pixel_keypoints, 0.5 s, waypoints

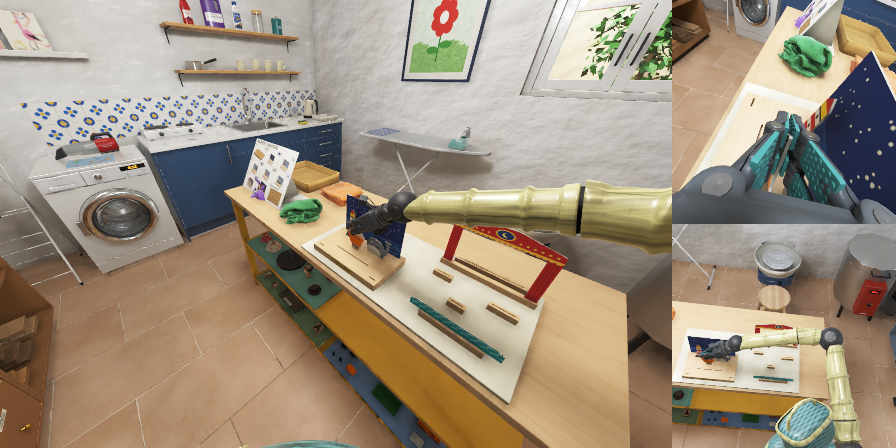R 62 12 801, -52 25 82, 73 -38 58, 2. Base. Camera 574, 0 -84 -54

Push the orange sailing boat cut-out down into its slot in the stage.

R539493506515506509518505501 B500500500
